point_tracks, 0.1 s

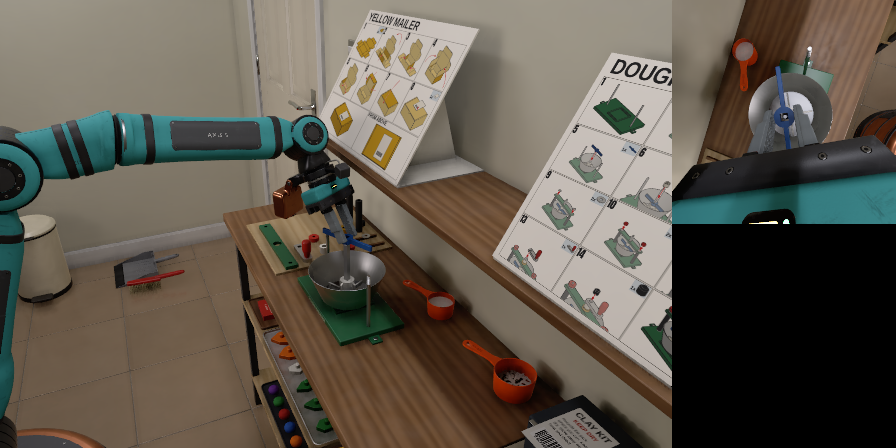R 22 23 1160, 40 91 13, -61 37 -70, 27. Base. Camera 722, -2 -89 -45
0: (322.6, 182.5, 1.144)
1: (351.4, 229.4, 1.177)
2: (338.6, 237.8, 1.144)
base: (0.000, 0.000, 0.000)

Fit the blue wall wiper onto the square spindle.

0: (322.5, 185.2, 1.147)
1: (347.6, 234.4, 1.170)
2: (342.1, 238.0, 1.156)
